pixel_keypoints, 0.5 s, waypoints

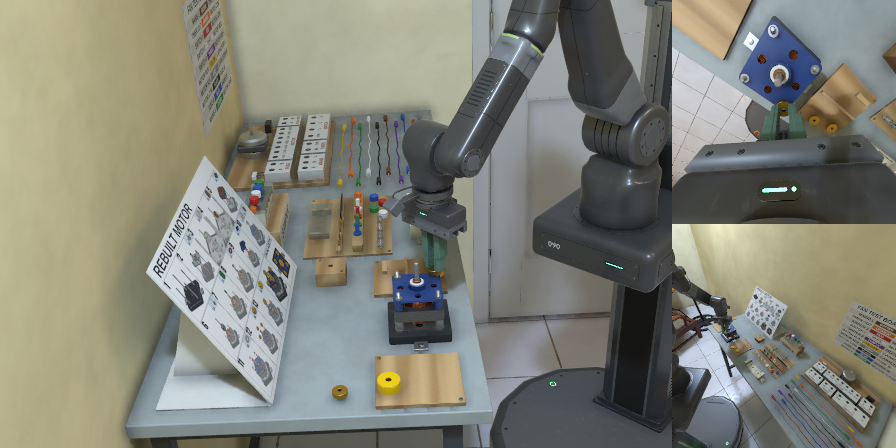R 176 67 1354, 9 88 48, -65 -31 69, 12. Base. Camera 826, -9 -88 -47

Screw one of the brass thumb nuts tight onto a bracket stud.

R595471502602567500593554503 B500500500
